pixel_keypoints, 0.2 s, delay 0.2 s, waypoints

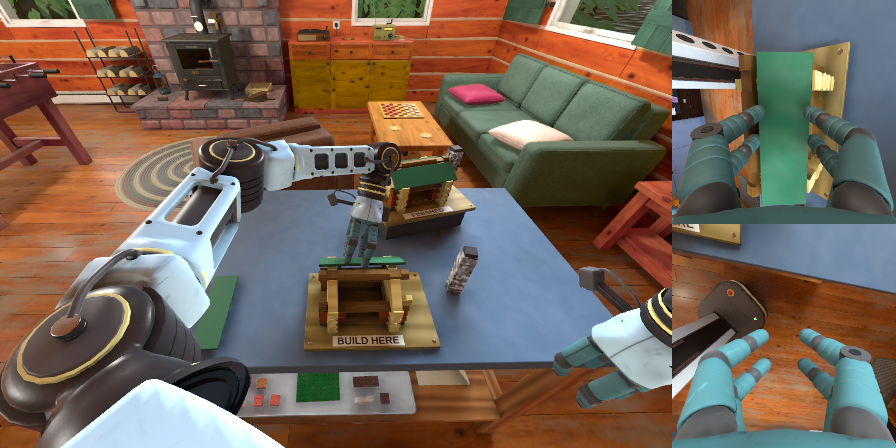R 330 201 349, 0 74 67, 98 -14 15, 31, tips 19 -24 131, 19 24 131, -19 24 131, -19 -24 131. L 43 73 598, -23 97 11, -1 -12 99, 38, tips 18 27 130, 19 -27 130, -19 -34 131, -19 35 131. Base. Head 40 42. Camera 575, 0 -74 -67

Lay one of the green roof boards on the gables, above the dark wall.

R825667499733736500769722501i500500500m500500500r500500500 L531470502517543508519553496t500505500i500496500m500496500r500505500 B500500500 E499500
